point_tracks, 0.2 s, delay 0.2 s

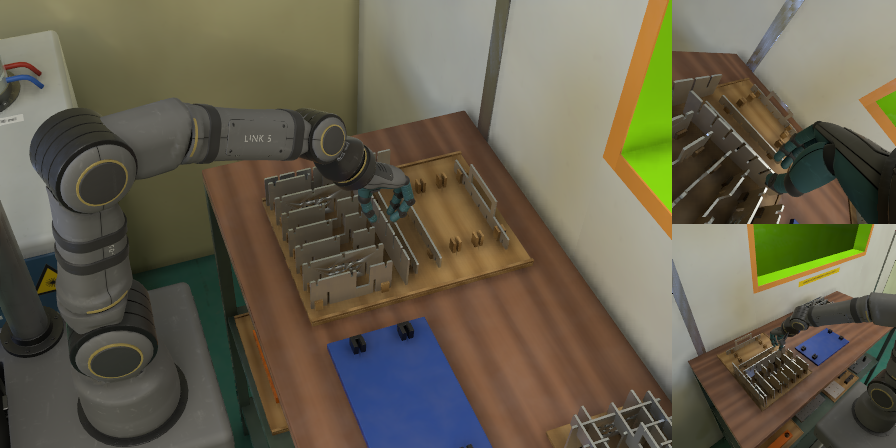R 68 -16 1264, 0 70 72, 94 -24 24, 17, tips 13 24 105, 18 54 106, 3 54 105. Base. Camera 1015, 0 -69 -72
0: (385.2, 150.2, 1.178)
1: (370.0, 215.4, 1.259)
2: (393.4, 209.3, 1.268)
3: (0.013, 0.024, 0.105)
4: (0.018, 0.054, 0.106)
5: (0.003, 0.054, 0.105)
base: (0.000, 0.000, 0.000)

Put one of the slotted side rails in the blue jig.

0: (384.0, 139.6, 1.225)
1: (373.1, 201.8, 1.309)
2: (388.5, 197.7, 1.315)
3: (0.013, 0.029, 0.103)
4: (0.018, 0.049, 0.104)
5: (0.003, 0.050, 0.105)
